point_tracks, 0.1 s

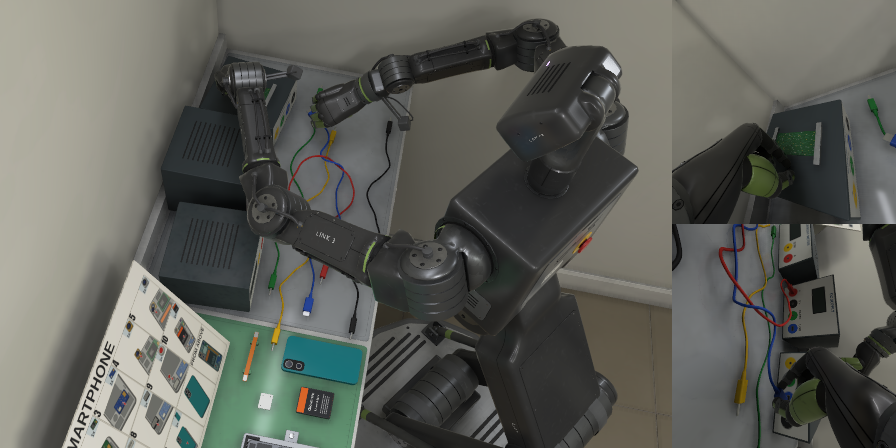R -37 -236 1682, -47 4 88, -75 51 -43, 4, tips 14 33 124, 16 59 126, 7 45 63, -10 42 56, -22 42 51. L -202 -269 1638, -8 49 87, 29 84 -45, 0, tips 15 -37 124, 16 -56 126, 6 -44 75, -10 -40 66, -21 -39 59. Base. Camera 1345, 8 -54 -84
0: (344.0, 108.8, 1.577)
1: (322.5, 115.9, 1.688)
2: (314.2, 120.8, 1.677)
3: (0.014, 0.033, 0.124)
4: (0.016, 0.059, 0.126)
5: (0.007, 0.045, 0.063)
6: (-0.010, 0.042, 0.056)
7: (-0.022, 0.042, 0.051)
10: (241.4, 63.3, 1.534)
11: (243.8, 103.9, 1.633)
12: (241.6, 96.9, 1.642)
13: (0.015, -0.037, 0.124)
14: (0.016, -0.056, 0.126)
15: (0.006, -0.044, 0.075)
16: (-0.010, -0.040, 0.066)
17: (-0.021, -0.039, 0.059)
base: (0.000, 0.000, 0.000)

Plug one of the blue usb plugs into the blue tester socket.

0: (347.8, 101.9, 1.586)
1: (321.8, 112.2, 1.692)
2: (315.9, 116.9, 1.682)
3: (0.016, 0.050, 0.119)
4: (0.019, 0.041, 0.118)
5: (0.007, 0.044, 0.063)
7: (-0.021, 0.041, 0.052)
10: (242.0, 71.7, 1.553)
11: (244.5, 111.6, 1.652)
12: (242.3, 104.7, 1.662)
13: (0.019, -0.040, 0.124)
